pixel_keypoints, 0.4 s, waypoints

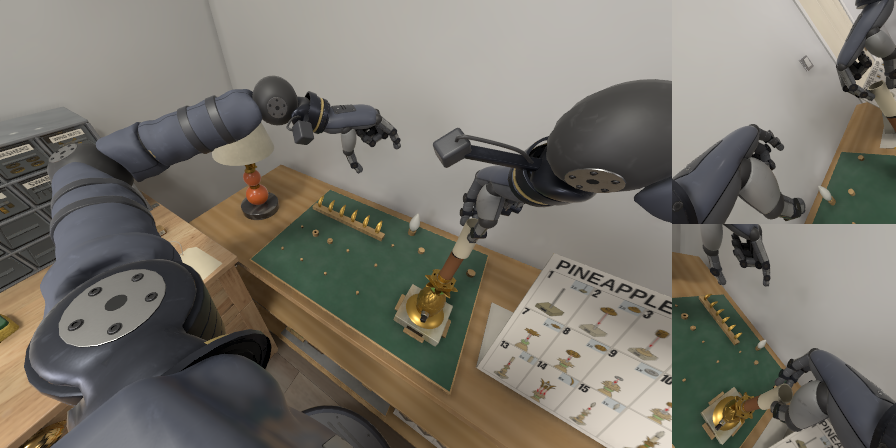R 219 4 379, 4 71 71, 27 -69 67, 21, tips 15 28 124, 24 63 126, 6 65 125, -10 43 56, -22 42 51. L 86 -144 497, 49 52 70, -84 50 21, 50, tips 15 -2 124, 15 -92 126, 7 -43 74, -10 -40 66, -21 -39 59. Base. Camera 613, 0 -70 -71

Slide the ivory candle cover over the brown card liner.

R669407508636514521631497495t501509498i499497499m500493497r500499500l501499501 L515323500524412501555382499t500500500i500500500m500500500r500500500l500500500
